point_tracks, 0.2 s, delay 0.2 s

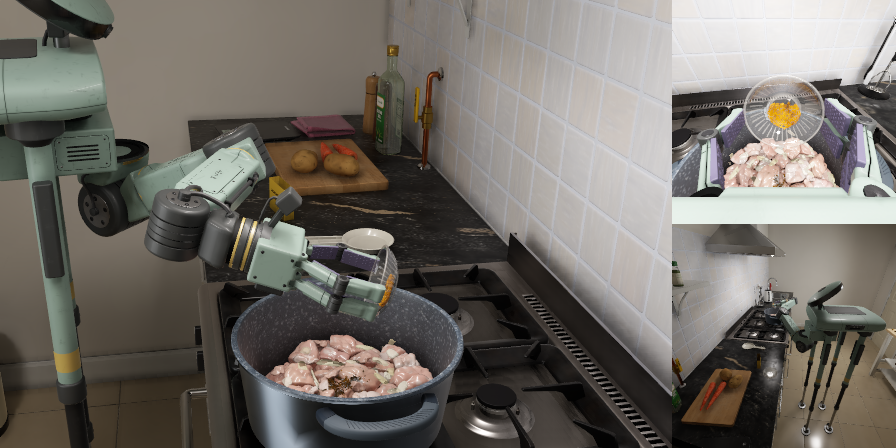R 43 71 1004, 95 28 9, -2 38 -92, 94. Base. Camera 693, 2 -92 -39
0: (276.2, 253.2, 0.993)
1: (369.3, 260.8, 1.056)
2: (370.6, 302.4, 0.952)
base: (0.000, 0.000, 0.000)

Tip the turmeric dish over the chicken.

0: (265.0, 275.8, 1.005)
1: (362.3, 257.3, 1.052)
2: (362.6, 297.2, 0.951)
